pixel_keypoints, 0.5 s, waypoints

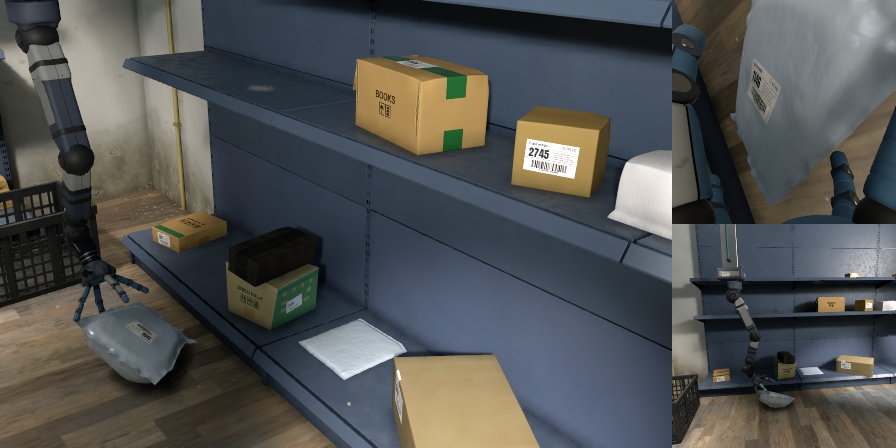R -648 246 2111, 48 87 -11, -57 40 72, 150, tips 0 -86 147, 114 0 129, 0 86 146, -115 0 129. Base. Camera 1217, 1 -93 -38

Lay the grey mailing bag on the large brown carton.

R260566509288605509268632509t500500500i500500500m500497502r500500500 B497478500
